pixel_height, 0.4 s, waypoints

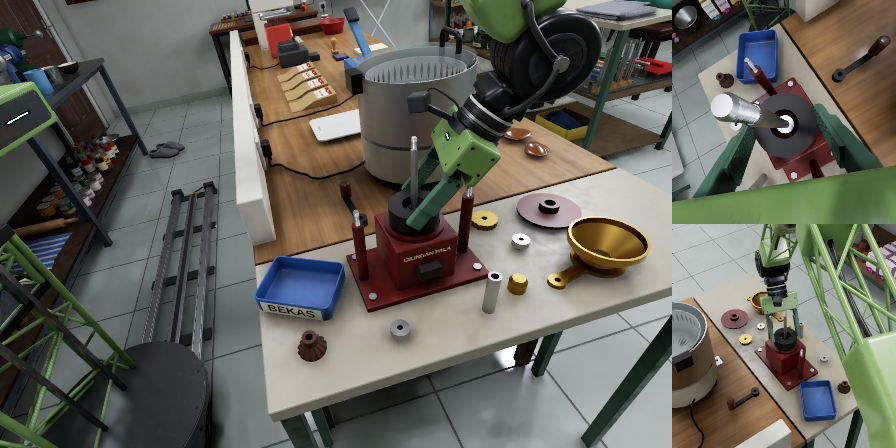R 72 323 433, -57 82 3, 6 0 100, 75. Base. Camera 461, -8 62 78, 99 13 0

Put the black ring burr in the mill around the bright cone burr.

R411205134500500500489 B500500500
